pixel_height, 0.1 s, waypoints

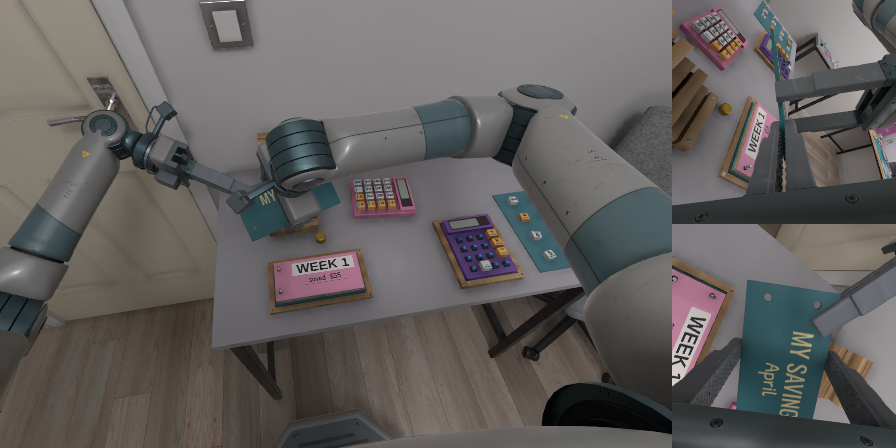R -111 481 420, -26 85 45, -43 -53 74, 100. L -169 468 429, 90 38 -19, 26 -85 -46, 5. Base. Head -10 53. Camera 658, 0 80 60, 100 0 0

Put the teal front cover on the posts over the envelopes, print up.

R278201178500500500495 L248192191501500500529 B500500500 E504496
